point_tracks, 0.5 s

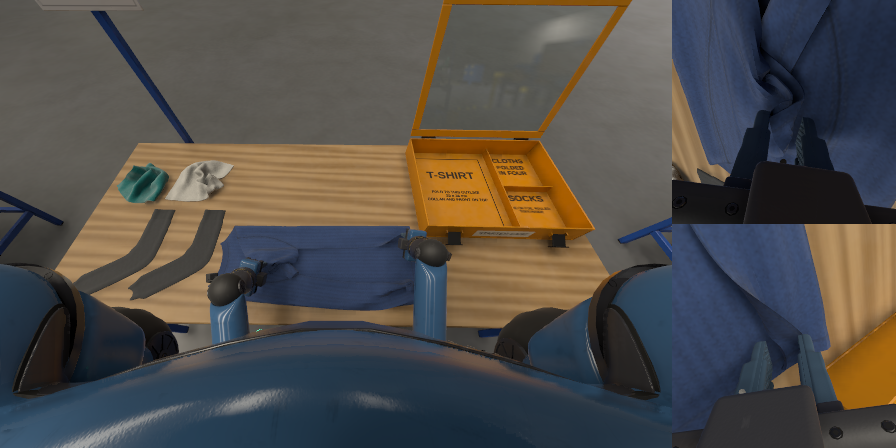R 243 57 790, 1 -8 100, 12 -99 -8, 26. L -245 147 731, 1 -1 100, -23 97 1, 27. Base. Head 0 60. Camera 746, 0 -50 -87
0: (415.9, 245.4, 0.671)
1: (403.0, 245.7, 0.792)
2: (404.9, 232.8, 0.788)
10: (244.7, 277.5, 0.611)
11: (258.1, 275.2, 0.731)
12: (261.4, 261.3, 0.730)
base: (0.000, 0.000, 0.000)
head: (0.001, 1.048)

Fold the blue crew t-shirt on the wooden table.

0: (419.0, 253.1, 0.649)
1: (405.3, 253.3, 0.770)
2: (407.1, 240.0, 0.768)
10: (242.0, 277.5, 0.593)
11: (255.7, 281.4, 0.708)
12: (259.8, 266.8, 0.715)
head: (0.003, 1.046)
